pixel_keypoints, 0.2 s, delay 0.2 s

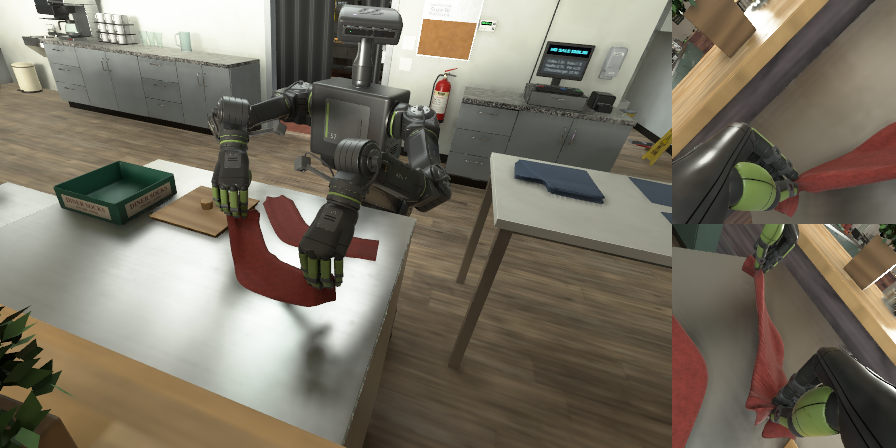R -214 -28 805, -7 85 53, 13 53 -84, 0, tips 14 39 126, 19 51 126, 4 50 125, -12 47 122, -28 49 110. L -34 96 626, -6 85 52, 46 -44 77, 0, tips 16 -40 126, 22 -53 126, 4 -50 126, -13 -47 122, -28 -49 109. Base. Camera 491, 7 -85 -52

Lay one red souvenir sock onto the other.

R403395492408465496406474489t503524491i500487495m501495497r500501500l500500500 L485476496486559497480569497t502477491i498512495m501507496r500500500l500499500 B500500500
